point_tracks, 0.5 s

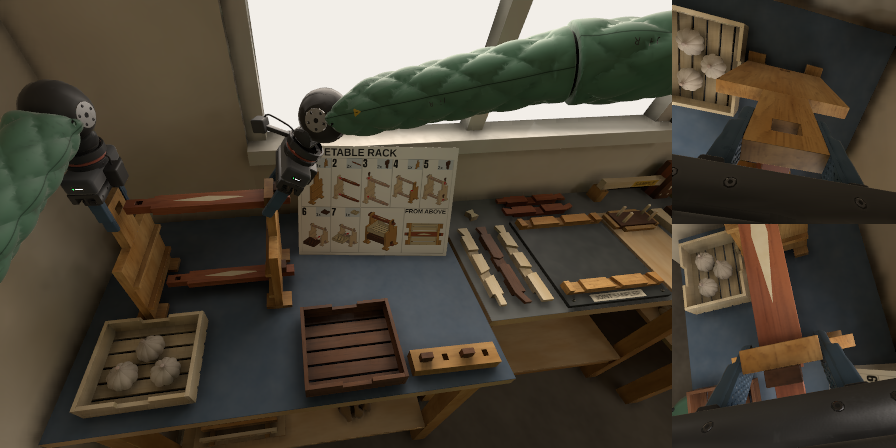R -135 -50 641, -56 63 54, -14 -71 69, 60. L -426 -21 615, -8 69 72, -14 -72 68, 60. Camera 711, 2 -69 -72
0: (297.6, 154.3, 0.576)
1: (268.2, 211.8, 0.614)
2: (268.6, 185.8, 0.669)
10: (86.9, 160.7, 0.529)
11: (123.4, 198.5, 0.642)
12: (109.7, 227.0, 0.588)

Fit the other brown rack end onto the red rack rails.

0: (299.3, 154.1, 0.576)
1: (269.2, 209.6, 0.617)
2: (269.4, 186.9, 0.665)
10: (86.5, 159.9, 0.528)
11: (122.2, 199.6, 0.638)
12: (110.2, 224.5, 0.590)
